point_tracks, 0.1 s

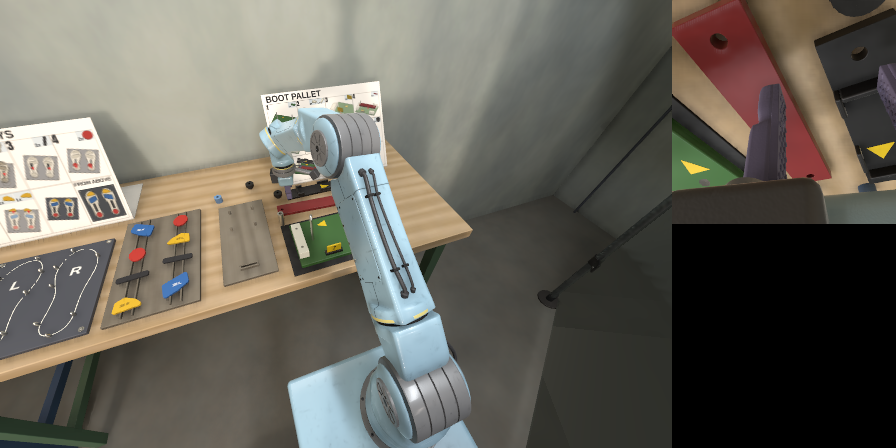R -152 -96 838, 2 68 73, -12 -72 68, 50. Camera 1448, 0 -69 -73
0: (282.0, 161.6, 0.751)
1: (288.2, 200.4, 0.815)
2: (288.2, 186.5, 0.862)

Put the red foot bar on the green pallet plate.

0: (299.9, 165.3, 0.729)
1: (306.5, 205.5, 0.791)
2: (303.5, 189.7, 0.843)
